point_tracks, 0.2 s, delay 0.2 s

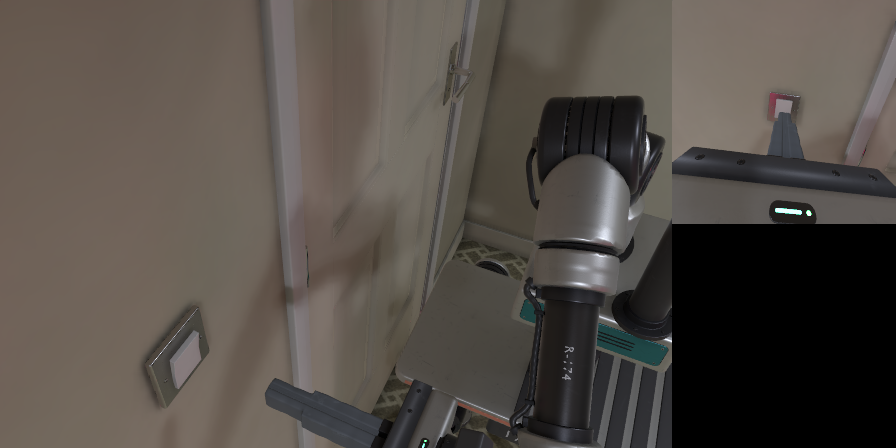R -57 174 633, -90 -31 32, 44 -62 65, 0. Camera 1775, 0 -72 -70
0: (388.4, 444.3, 0.595)
1: (274.1, 402.6, 0.627)
2: (284.0, 386.8, 0.640)

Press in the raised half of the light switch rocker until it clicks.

0: (349.0, 426.6, 0.607)
1: (238.6, 386.9, 0.639)
2: (249.0, 371.7, 0.652)
